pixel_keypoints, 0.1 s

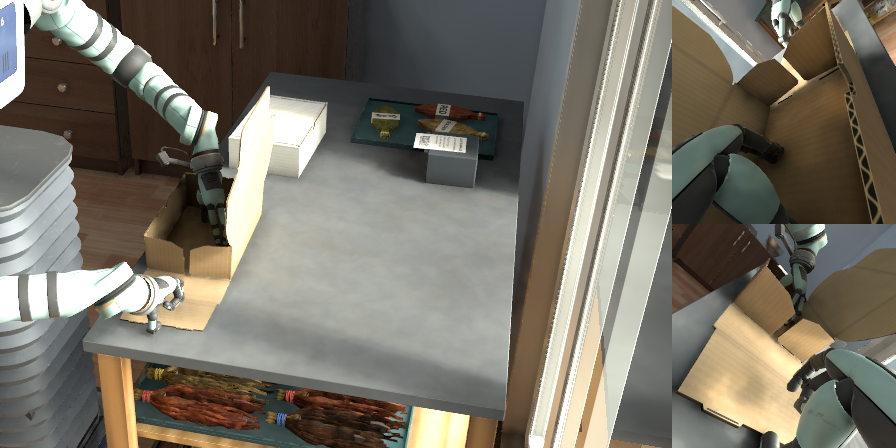R -288 158 1607, 9 70 70, 46 -66 60, 29, tips 12 10 91, 13 67 92, 5 37 62. L -244 11 1841, -2 87 49, -43 -45 78, 81, tips 13 8 102, 17 -88 105, 3 -89 106. Base. Camera 982, 4 -86 -51

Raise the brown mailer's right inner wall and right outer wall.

R318559500327642501341616499t500501499i500500500m500500501 L375434501368495502385532503t500499500i500499500m500498501 B500500500
